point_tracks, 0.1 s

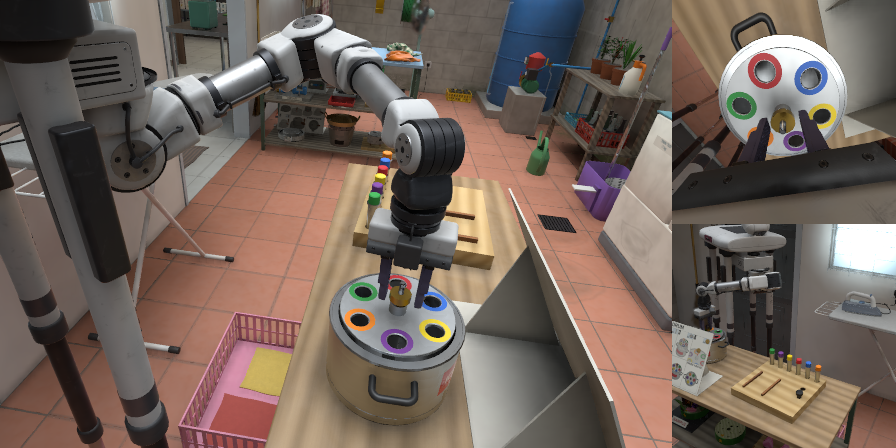R 94 101 611, -7 85 52, 96 20 -21, 41. Base. Camera 570, 7 -85 -52
0: (413.9, 221.8, 0.548)
1: (379.7, 287.8, 0.617)
2: (421.5, 297.7, 0.604)
base: (0.000, 0.000, 0.000)

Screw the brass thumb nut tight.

0: (414.2, 221.8, 0.548)
1: (379.8, 288.4, 0.616)
2: (421.9, 297.0, 0.606)
